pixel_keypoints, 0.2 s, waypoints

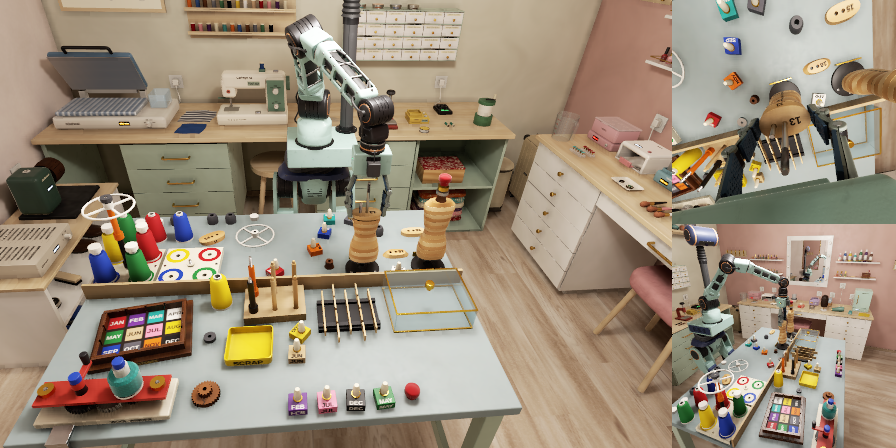R 85 -41 1135, -3 81 58, 100 -2 9, 80. Base. Camera 1683, 3 -82 -57

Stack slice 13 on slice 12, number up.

R533421502514478502546477501
